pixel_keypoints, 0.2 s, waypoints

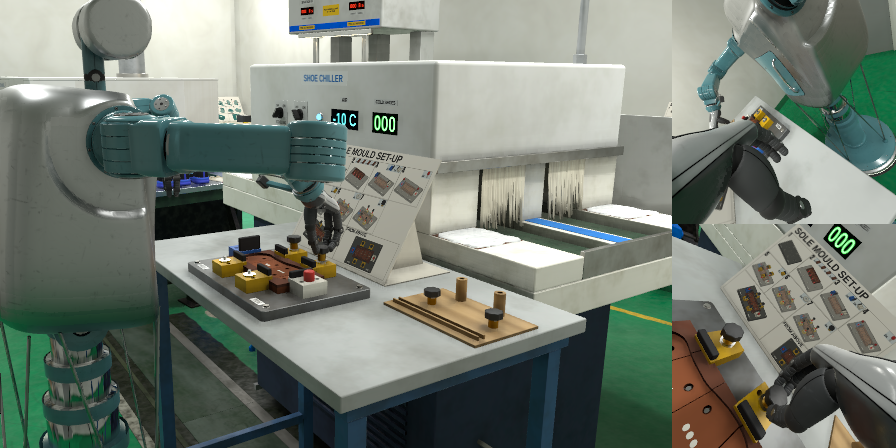R -30 48 1369, -1 98 22, 64 -16 75, 23, tips 15 28 124, 24 67 125, 6 65 125. L -433 -91 1656, -1 97 22, -40 -21 89, 64, tips 15 -7 124, 21 -87 126, 4 -86 125. Base. Camera 442, 1 -97 -23

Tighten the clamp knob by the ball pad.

R485450500479532509491532493t501508498i499495499m500496499 L331377500331443502336450498t500500500i500500500m500500500 B500500500
